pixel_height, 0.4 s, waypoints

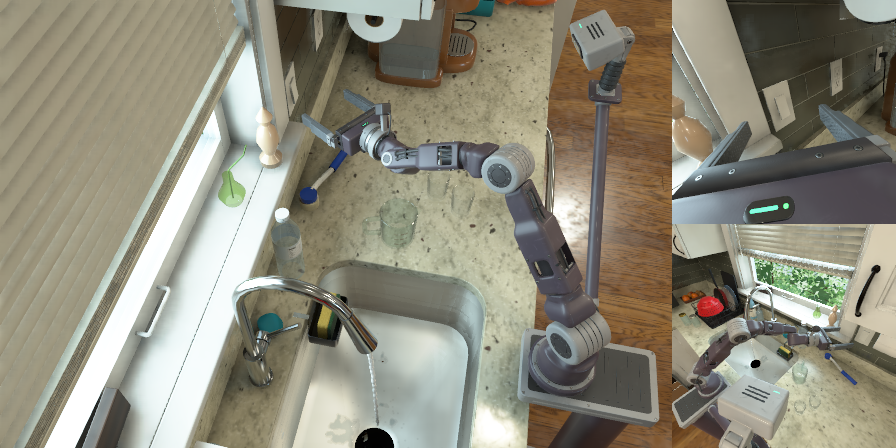R -56 1006 1087, -63 12 76, 77 0 64, 110. Camera 1288, -3 80 60, 100 4 0

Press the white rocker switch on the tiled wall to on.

R329108281500500500500
